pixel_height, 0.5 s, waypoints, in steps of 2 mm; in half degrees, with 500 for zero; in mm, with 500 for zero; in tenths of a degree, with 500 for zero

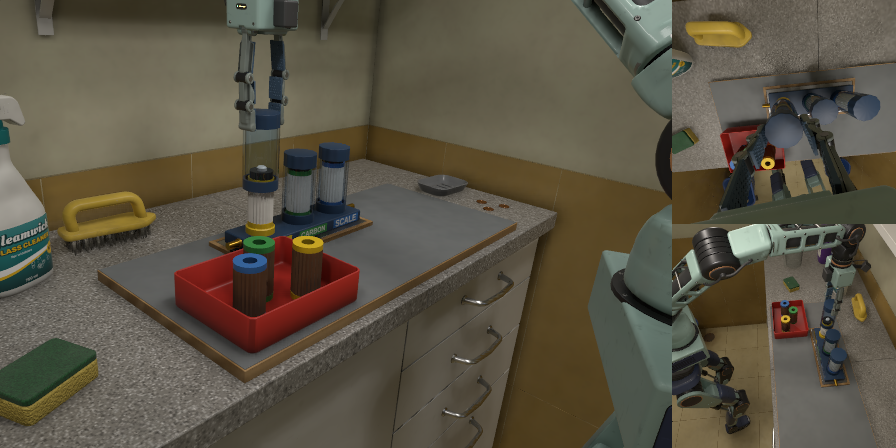R -103 155 849, 1 100 0, 52 -1 85, 57. Base. Camera 1268, 3 36 93, 100 -7 0

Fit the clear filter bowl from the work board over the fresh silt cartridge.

R261153525500500500490
